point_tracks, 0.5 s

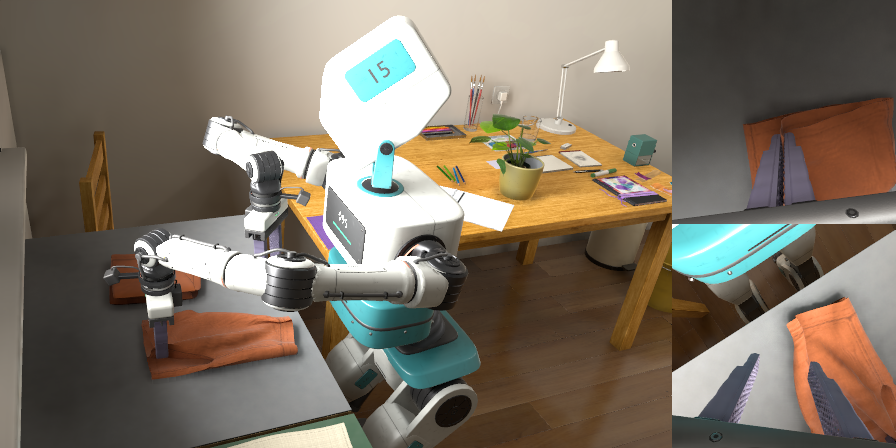R -150 110 1486, 0 89 46, -32 43 -84, 60. L -366 264 1370, -9 85 52, -31 -52 80, 3. Base. Camera 1739, 8 -87 -49
0: (266.4, 224.5, 1.431)
1: (276.0, 262.8, 1.520)
2: (261.6, 280.3, 1.452)
10: (158.0, 304.1, 1.307)
11: (160.2, 345.3, 1.379)
12: (161.2, 352.8, 1.360)
base: (0.000, 0.000, 0.000)

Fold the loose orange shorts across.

0: (266.5, 224.5, 1.431)
1: (276.0, 262.8, 1.519)
2: (261.6, 280.3, 1.452)
10: (160.3, 326.5, 1.262)
11: (160.6, 351.2, 1.360)
12: (161.9, 362.2, 1.344)
